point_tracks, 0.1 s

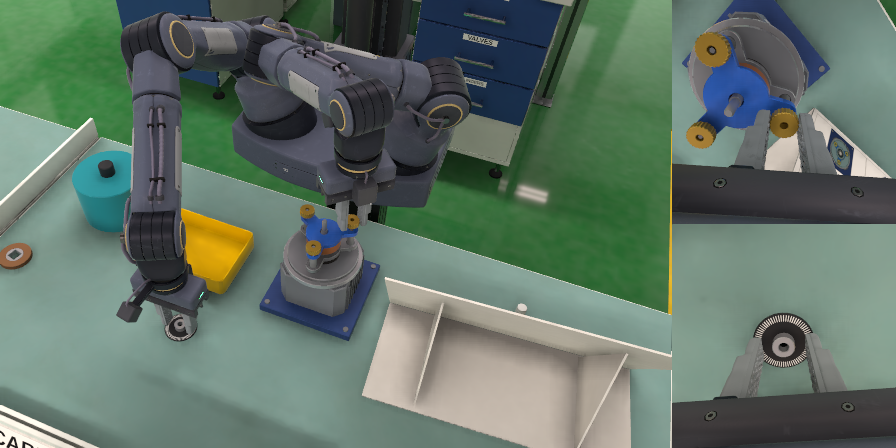R -267 165 1040, -5 66 75, -94 -29 20, 36. L 27 -7 991, -4 67 74, 93 -24 27, 24. Base. Camera 916, 4 -67 -74
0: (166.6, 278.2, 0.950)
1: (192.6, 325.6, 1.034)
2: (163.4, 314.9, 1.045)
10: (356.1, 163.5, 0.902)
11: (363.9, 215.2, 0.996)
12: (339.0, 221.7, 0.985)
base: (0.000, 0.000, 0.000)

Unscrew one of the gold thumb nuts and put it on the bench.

0: (169.1, 261.6, 0.928)
1: (193.7, 314.2, 1.008)
2: (167.5, 298.9, 1.026)
10: (356.3, 154.1, 0.888)
11: (356.8, 209.2, 0.980)
12: (345.2, 212.1, 0.974)
